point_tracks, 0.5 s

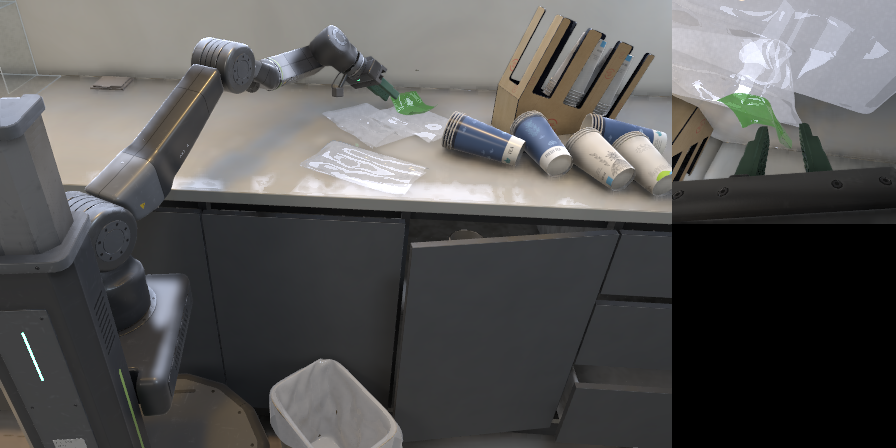R 146 -353 1541, 72 44 53, -56 -8 82, 32. Camera 1422, 1 -82 -57
0: (357.7, 68.3, 1.477)
1: (394.6, 92.9, 1.520)
2: (382.5, 95.0, 1.563)

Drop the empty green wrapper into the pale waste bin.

0: (359.0, 68.9, 1.479)
1: (395.9, 93.4, 1.522)
2: (383.7, 95.5, 1.565)
